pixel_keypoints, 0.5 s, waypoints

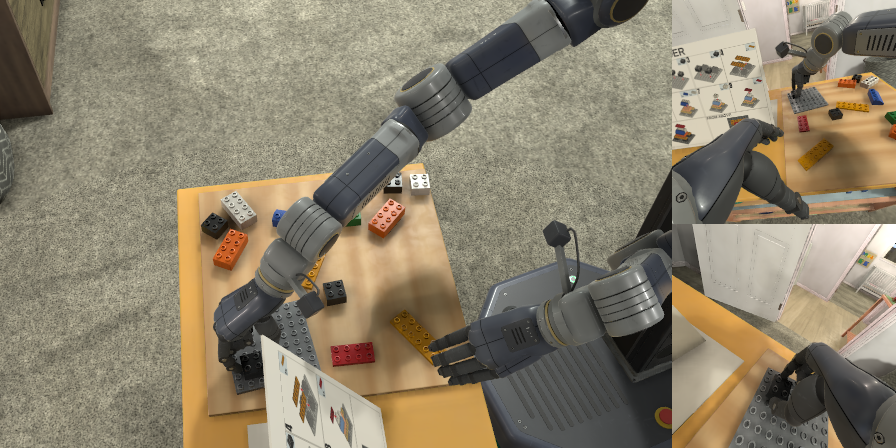R -124 202 1175, 8 77 63, -96 23 -16, 18, tips 16 23 124, 15 67 125, 6 45 63, -10 42 56, -22 42 51. L 191 154 1104, -16 21 96, 92 -31 22, 96, tips 15 12 123, 21 -106 124, 4 -106 125, -13 -107 122, -28 -104 102. Base. Camera 1103, 0 -59 -81

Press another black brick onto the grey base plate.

R411574483431662483416668485t500509499i501492499m500498508r500498508l501498506 L671653499675644499601687499 B499499500
